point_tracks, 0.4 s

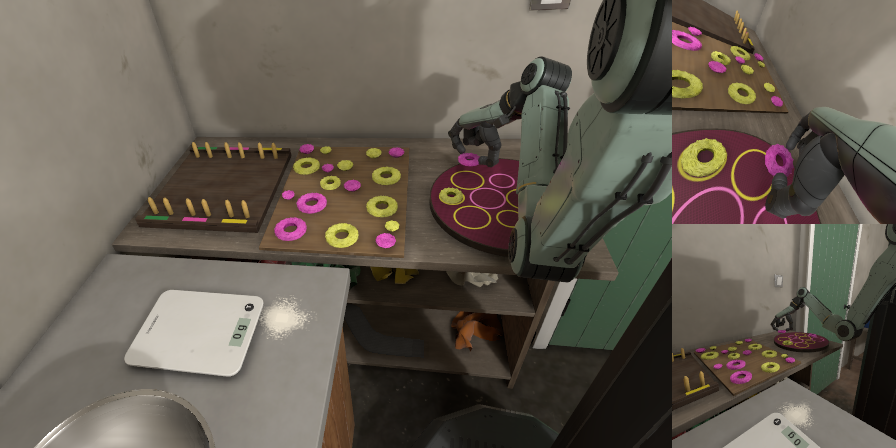R 333 -160 1019, 8 74 66, -56 -52 65, 28, tips 22 25 129, 22 88 131, 8 54 76, -14 52 68. Base. Camera 642, -8 -75 -66
0: (478.3, 112.5, 0.939)
1: (478.8, 161.7, 1.004)
2: (463.7, 153.6, 1.034)
3: (0.022, 0.025, 0.129)
4: (0.022, 0.088, 0.131)
5: (0.008, 0.054, 0.076)
6: (-0.014, 0.052, 0.068)
base: (0.000, 0.000, 0.000)

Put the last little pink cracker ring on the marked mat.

0: (511.8, 123.3, 0.922)
1: (507.6, 171.4, 0.991)
2: (496.6, 165.7, 1.012)
3: (0.023, 0.031, 0.127)
4: (0.023, 0.082, 0.129)
